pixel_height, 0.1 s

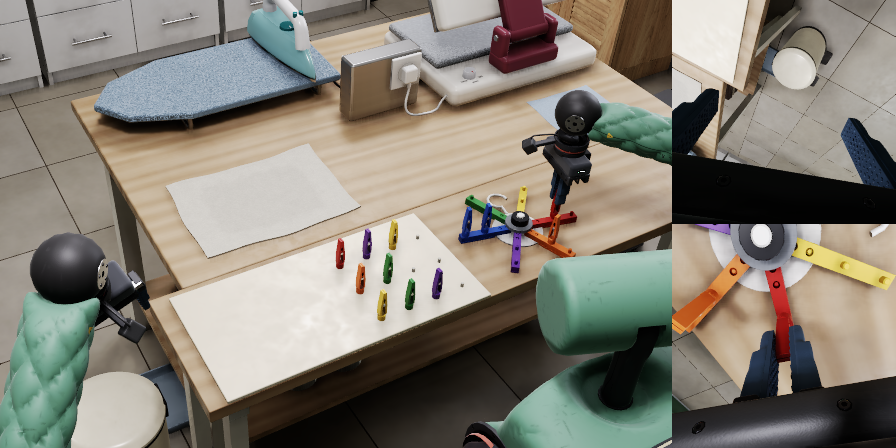R 497 1135 1438, 1 100 1, -29 -1 96, 11. L -298 919 846, 0 91 41, -77 26 -58, 110. Base. Camera 1214, 2 65 76, 100 -3 0

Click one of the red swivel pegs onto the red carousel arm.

R556200065499501500489 L106325295 B500500500
